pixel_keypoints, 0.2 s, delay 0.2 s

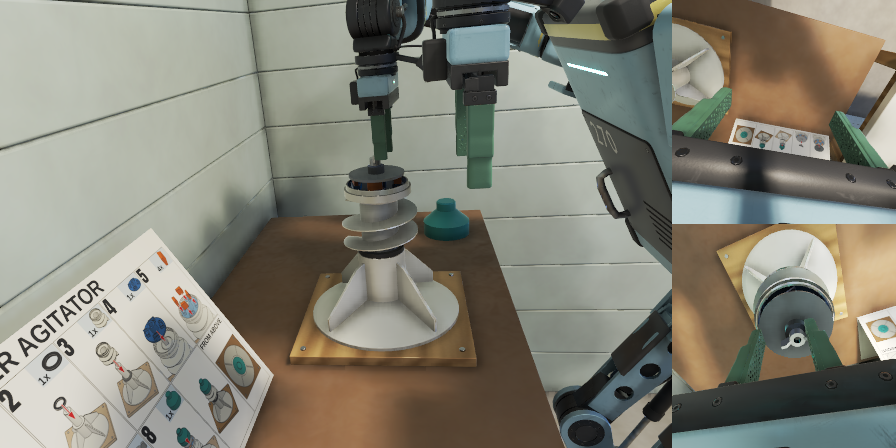R 80 -126 841, 10 93 35, -25 37 -90, 45. L 134 -65 494, 9 93 36, -14 37 -92, 110. Base. Camera 507, -9 -93 -36

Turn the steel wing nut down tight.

R517279522522381524523394518 L634206499 B500500500
